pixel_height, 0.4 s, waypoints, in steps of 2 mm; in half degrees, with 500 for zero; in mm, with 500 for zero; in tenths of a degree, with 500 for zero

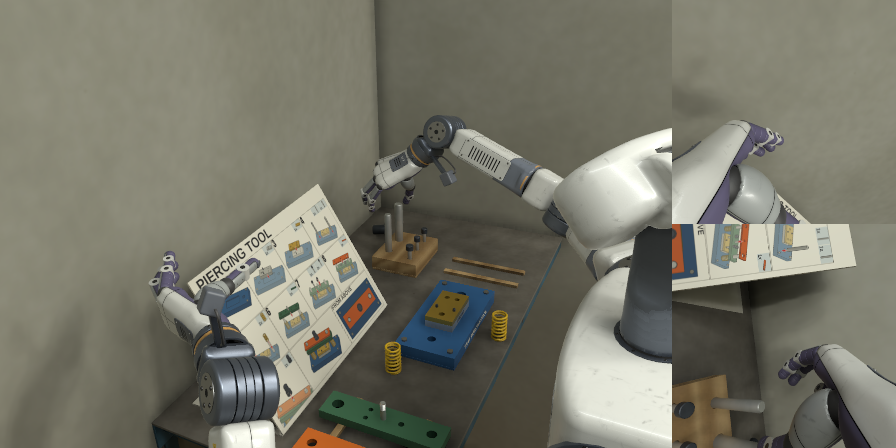R 81 647 1386, -9 88 46, -98 0 -19, 67, tips 15 6 124, 23 87 126, 6 88 125, -10 40 66, -22 39 59. L -193 436 772, 21 -13 97, 98 -2 -22, 96, tips 15 12 123, 21 -106 124, 4 -106 125, -13 -107 122, -28 -104 102. Base. Camera 1632, -3 45 89, 100 6 0

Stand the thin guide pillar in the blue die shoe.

R387204488500500500477t500512500i500489500m500488500r500500499l501500499 L209263598
